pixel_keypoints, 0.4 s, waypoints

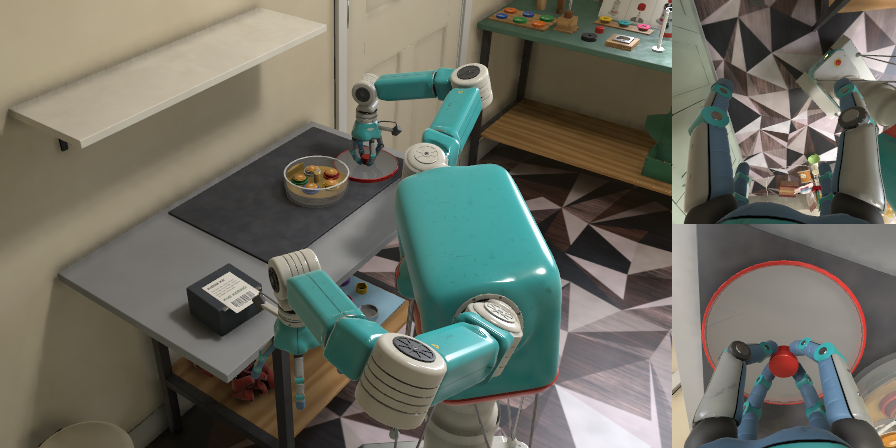R 85 -184 2091, 1 82 58, -92 23 -31, 22, tips 0 -19 123, 18 0 124, 0 17 124, -18 0 123. L -64 252 1271, 0 82 58, -8 -58 81, 126, tips 0 73 123, 73 0 123, 0 -73 123, -73 0 123. Base. Camera 1081, 0 -82 -57

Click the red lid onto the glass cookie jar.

R529337495533392494525395497t500505498i492500497m500492497r506500497 L460639500 B500500500
